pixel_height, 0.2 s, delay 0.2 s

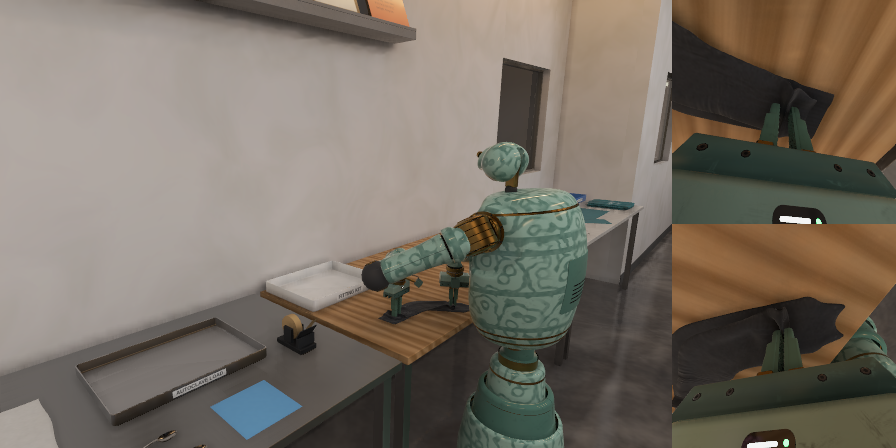R 464 683 1585, 0 100 1, 99 0 -16, 4. L 225 685 1499, 0 100 -1, -66 0 -75, 14. Base. Camera 706, 0 22 98, 100 1 0

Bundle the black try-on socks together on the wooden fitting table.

R454302022500500500531 L394312020500500500521
